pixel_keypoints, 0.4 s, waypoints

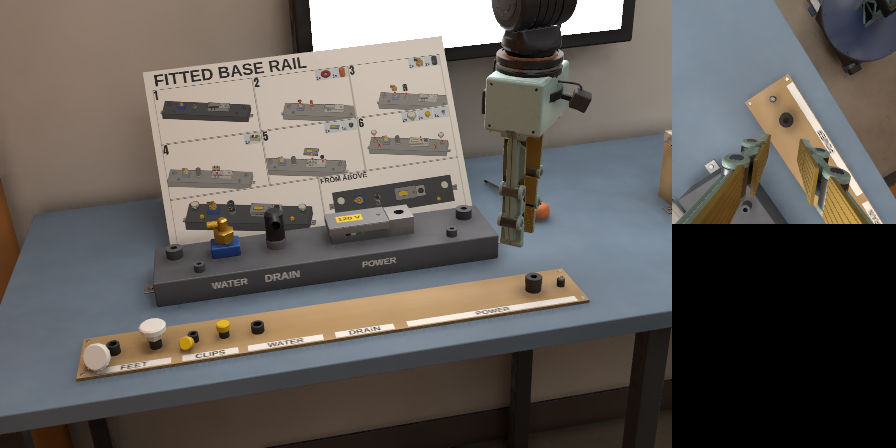R 276 -1 1221, 4 89 46, -51 42 -75, 40. Base. Camera 677, -6 -89 -45

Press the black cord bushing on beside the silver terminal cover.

R700419502705516499689541501 B499500500
